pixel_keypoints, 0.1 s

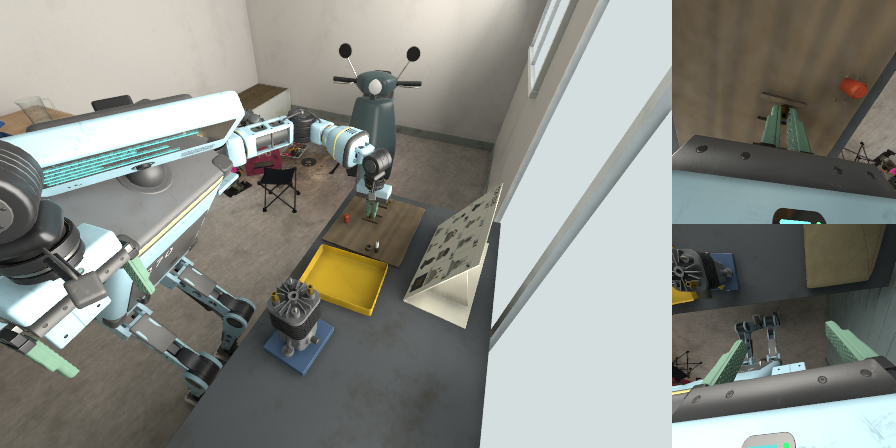R -292 126 392, 0 74 67, -33 64 -70, 110. L 126 -39 1091, -1 74 67, -91 -29 30, 10. Base. Camera 1484, 0 -74 -67

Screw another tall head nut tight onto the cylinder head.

R216553500 L537433478531474478537476482 B500500500
